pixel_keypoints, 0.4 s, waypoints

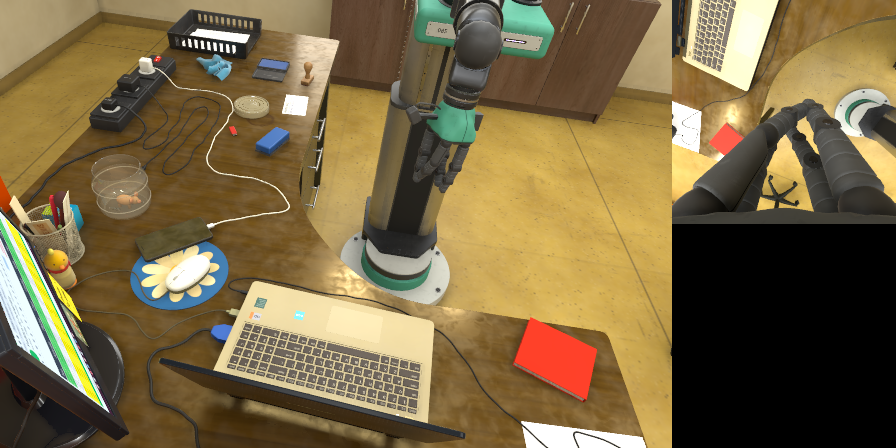R 186 -85 888, -17 81 56, -26 -58 77, 0, tips 18 20 144, 18 30 158, -18 9 155, -18 -9 155. Camera 1536, 9 -73 -68

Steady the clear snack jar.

R534298542516393512514388514t500516483i500488500m500499500r500501500
